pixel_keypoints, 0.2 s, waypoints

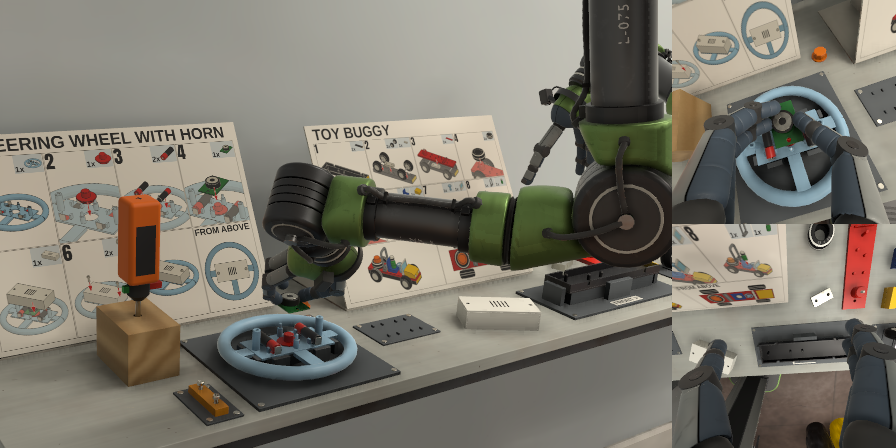R 383 -88 1552, -15 91 39, 81 -11 58, 126, tips 0 -75 146, 12 74 147, -12 74 147. L -58 91 1207, -38 44 82, 93 20 32, 17, tips 0 18 145, 12 -12 145, -12 -19 146. Base. Camera 524, 7 -96 -28

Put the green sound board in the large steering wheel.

R737323500 L488566499464624496447621499t500499500i500496501m500505498
